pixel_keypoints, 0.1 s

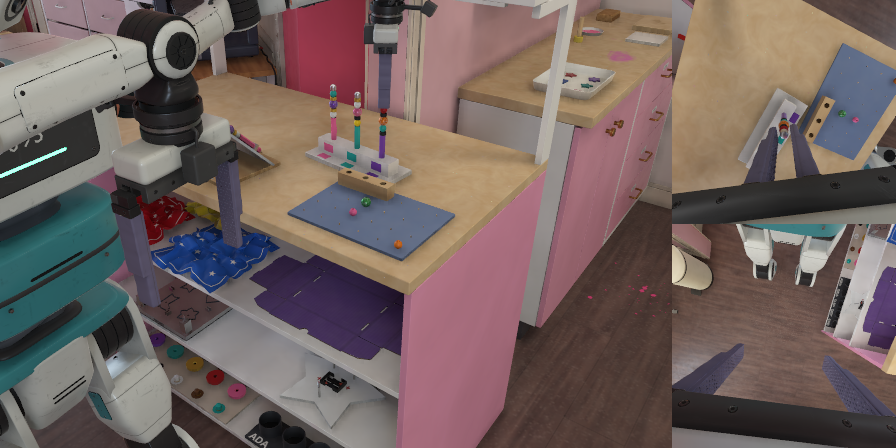R -169 47 749, 1 85 52, 55 -44 71, 128. L 103 -266 1354, 1 85 52, -9 52 -85, 21. Base. Camera 665, -1 -85 -52

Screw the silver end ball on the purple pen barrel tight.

R343422500 L549230500547317504547310496
